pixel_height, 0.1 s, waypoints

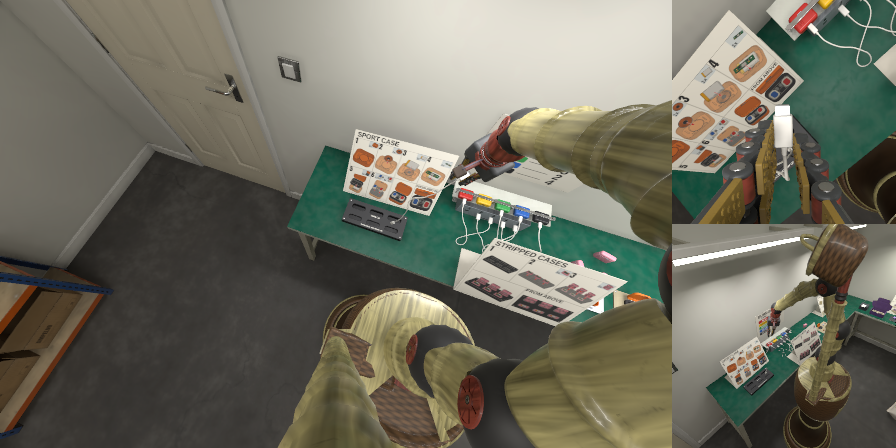R 360 632 388, 8 96 26, 47 19 -86, 15. Base. Camera 1093, 0 93 36, 100 0 0

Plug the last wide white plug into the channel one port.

R471187426502501500485 B500500500
